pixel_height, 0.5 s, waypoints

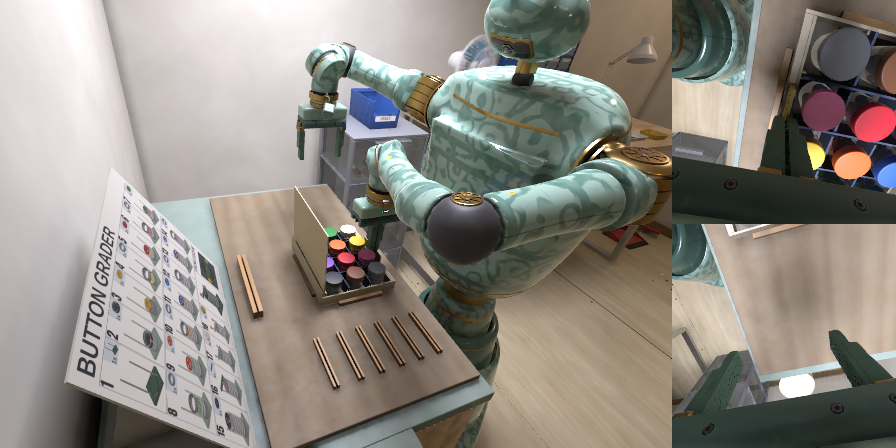R -10 358 869, 0 100 0, -92 0 -39, 90. L 130 491 668, 0 100 0, -92 0 -39, 2. Base. Camera 552, 5 55 83, 100 -9 0

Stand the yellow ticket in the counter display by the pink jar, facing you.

L372244060500500500507
